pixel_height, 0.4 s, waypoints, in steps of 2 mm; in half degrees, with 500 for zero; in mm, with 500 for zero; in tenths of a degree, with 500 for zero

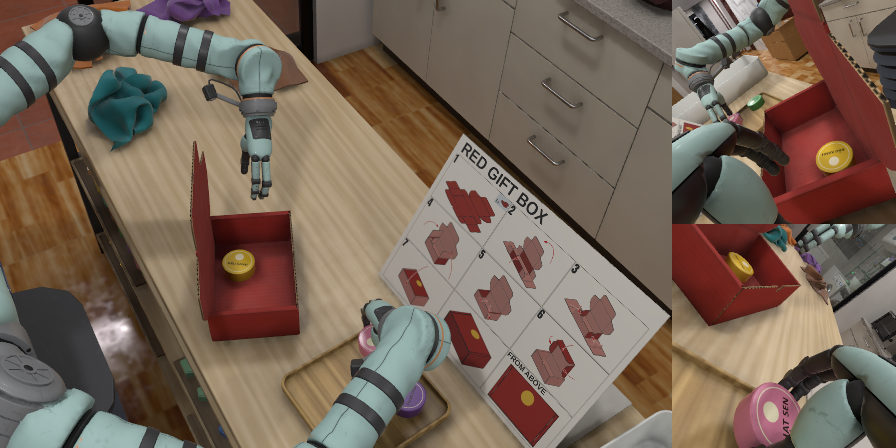R 66 986 661, -2 99 10, -25 -10 96, 51, tips 13 7 105, 18 70 105, 3 71 105. L -147 924 952, -21 96 -17, -37 8 92, 62, tips 12 -2 104, 18 -76 105, 4 -76 105. Base. Camera 1897, 0 74 68, 100 0 0

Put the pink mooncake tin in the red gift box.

R347299476500496500485t501520497i499487498m501492499 L249180487500500500500t500499500i500500500m500500500 B500500500
